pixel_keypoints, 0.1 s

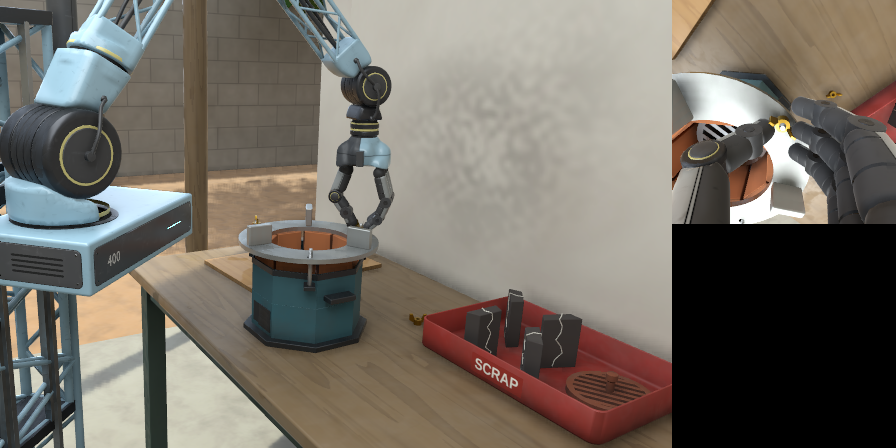R 56 -13 1424, -2 97 25, 98 6 -16, 19, tips 0 -23 176, 30 17 178, 0 19 179, -30 17 178. Base. Camera 576, 5 -96 -26

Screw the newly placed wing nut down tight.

R526398497515481496536481499t500499500i500500500m500501500r500500500 B500500500
